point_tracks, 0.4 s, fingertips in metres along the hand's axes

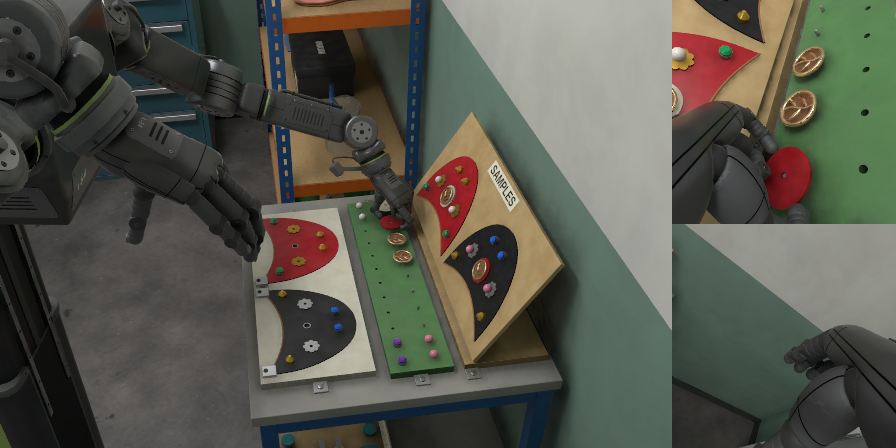R -118 9 620, 2 80 60, 100 1 -5, 81, tips 13 -10 103, 18 89 104, 3 90 105, -11 90 102, -24 88 86. L 113 2 1526, 2 80 60, -74 -39 55, 31, tips 13 -9 91, 13 -68 91, 5 -37 62, -9 -34 56, -18 -33 50. Base. Camera 923, -2 -80 -60
0: (170.5, 104.3, 0.548)
1: (133.0, 232.5, 0.623)
2: (252.8, 234.3, 0.618)
3 thumb: (0.013, -0.010, 0.103)
4 index: (0.018, 0.089, 0.104)
5 middle: (0.003, 0.090, 0.105)
6 ring: (-0.011, 0.090, 0.102)
7 little: (-0.024, 0.088, 0.086)
10: (391.9, 174.9, 1.454)
11: (381.0, 219.3, 1.540)
12: (400.3, 229.0, 1.512)
13 thumb: (0.013, -0.009, 0.091)
14 index: (0.013, -0.068, 0.091)
15 middle: (0.005, -0.037, 0.062)
16 ring: (-0.009, -0.034, 0.056)
17 little: (-0.018, -0.033, 0.050)
base: (0.000, 0.000, 0.000)

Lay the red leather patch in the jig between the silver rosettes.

0: (170.3, 104.0, 0.548)
1: (132.8, 232.2, 0.623)
2: (252.7, 234.0, 0.618)
10: (391.7, 175.7, 1.454)
11: (384.6, 221.8, 1.535)
12: (396.4, 227.8, 1.518)
13 thumb: (0.013, -0.014, 0.090)
14 index: (0.013, -0.064, 0.090)
16 ring: (-0.009, -0.034, 0.055)
